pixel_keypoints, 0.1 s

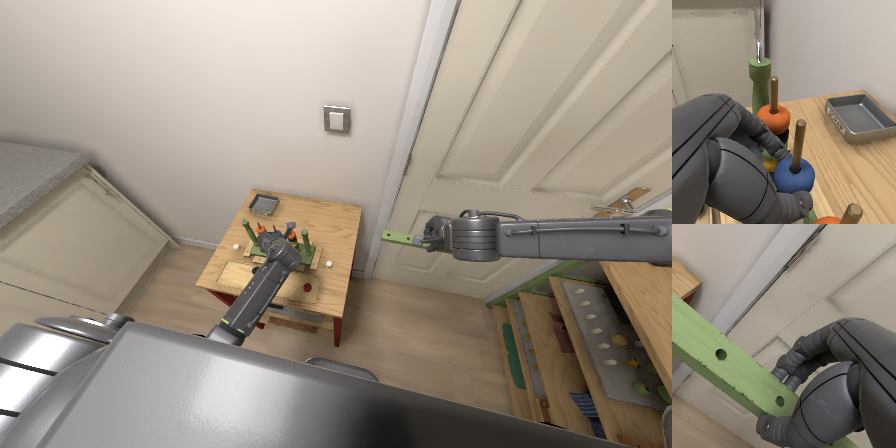R 235 47 563, 0 58 81, 22 -79 57, 23, tips 12 22 104, 20 57 105, 6 58 105, -8 36 47, -18 35 43. L -204 37 767, 14 -11 98, 98 16 -12, 14, tips 13 -21 104, 13 -59 105, 5 -36 56, -8 -34 51, -18 -33 46. Base. Head 12 54. Camera 1581, 0 -59 -81

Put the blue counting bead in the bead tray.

R611482499592533507591519492t502515496i499492498m500493497r500500500l500500500 L419509432440502443433500442t501490498i502512497m500500498r500500499l500500499 B500500500
